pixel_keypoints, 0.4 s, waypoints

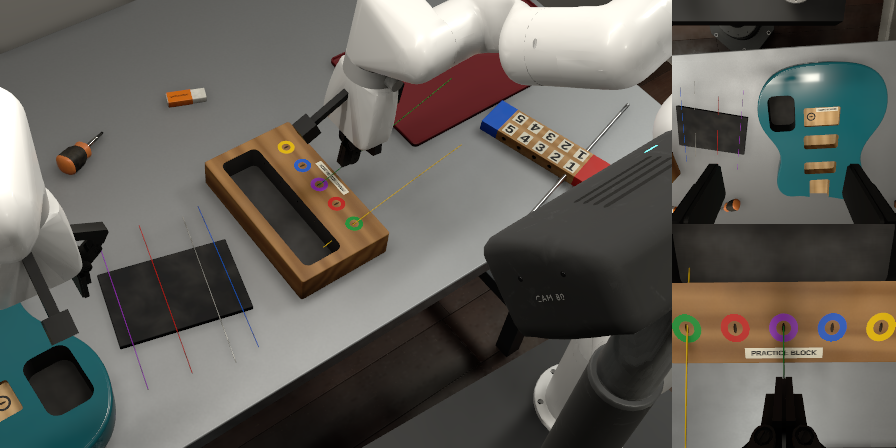R 21 -106 1425, -17 65 75, -58 -67 45, 0. L -304 78 1010, -7 60 80, -84 40 -37, 89. Camera 1164, 7 -60 -80

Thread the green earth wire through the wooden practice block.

R523302499511402499503389499 L178509500
